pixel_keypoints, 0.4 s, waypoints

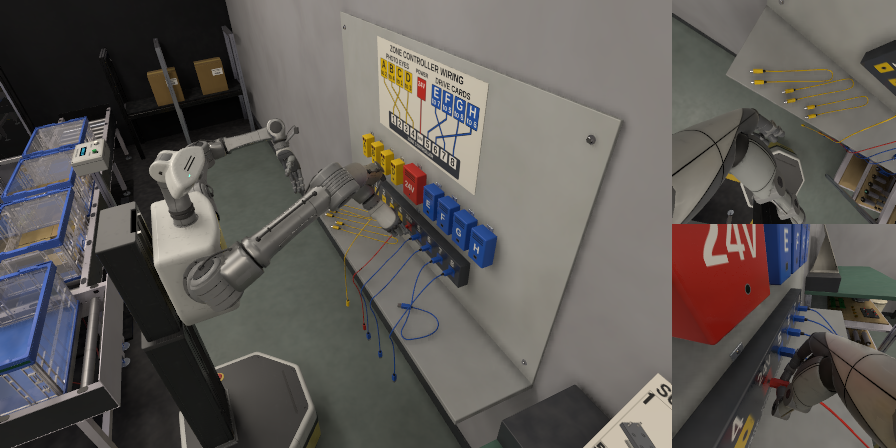R 240 19 1481, 57 45 69, 37 60 -71, 0, tips 18 39 121, 19 61 123, 7 47 73, -11 44 64. L -165 -174 1688, 15 85 -51, -33 -44 -84, 104, tips 9 10 133, 25 -112 135, 6 -113 135, -11 -113 131. Base. Camera 1856, -10 -79 -60

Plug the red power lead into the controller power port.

R552479502566502501568507501t502522490i504477486m500501495r500502496 L456401500i500500500m500500500 B500500500
